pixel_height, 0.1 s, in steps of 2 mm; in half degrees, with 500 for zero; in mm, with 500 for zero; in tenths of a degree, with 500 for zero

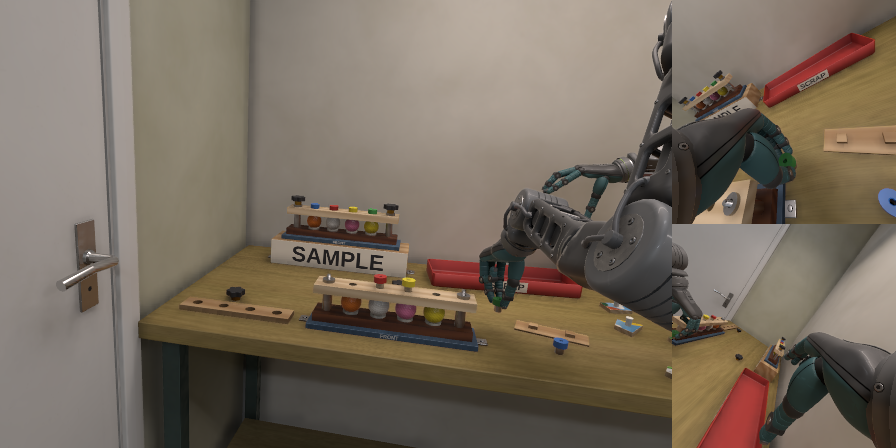R 598 166 1150, -49 87 5, -86 -50 12, 96, tips 15 -12 123, 21 106 124, 4 106 125, -13 107 122. L 347 326 865, 1 100 0, 16 0 -99, 16, tips 16 -30 124, 24 -62 125, 6 -61 125, -10 -42 57. Base. Camera 1263, 1 22 98, 100 -6 0

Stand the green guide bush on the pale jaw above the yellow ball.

R568201549 L487277490499500500485t502479493i498512496m500510496r500499499 B500500500
